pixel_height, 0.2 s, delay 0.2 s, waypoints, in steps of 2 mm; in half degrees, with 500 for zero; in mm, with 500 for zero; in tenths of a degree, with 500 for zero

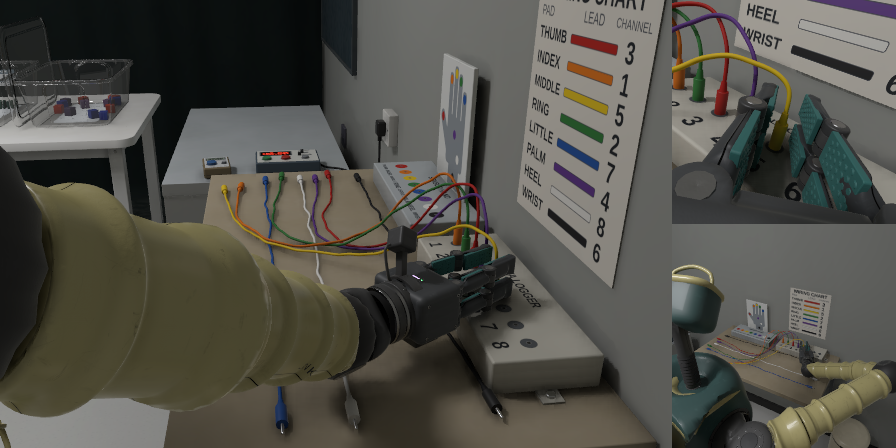R 181 348 688, 81 0 59, 59 1 -81, 23. Base. Camera 1219, 0 38 92, 100 0 0

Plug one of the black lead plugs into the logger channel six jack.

R474268442499499501499 B500500500
